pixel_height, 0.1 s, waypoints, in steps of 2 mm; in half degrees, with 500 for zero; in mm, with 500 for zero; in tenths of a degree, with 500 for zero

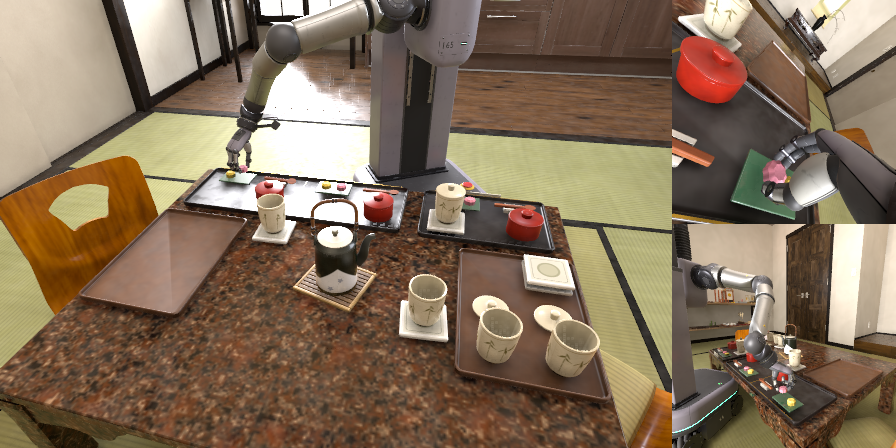R -307 617 1174, 0 100 0, -61 0 -79, 25, tips 13 20 104, 20 58 105, 5 58 105, -8 35 50. Base. Camera 996, -2 58 81, 100 3 0

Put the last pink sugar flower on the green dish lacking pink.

R242167188500500501485t500505499i500498499m500498499r500499501 B500501500
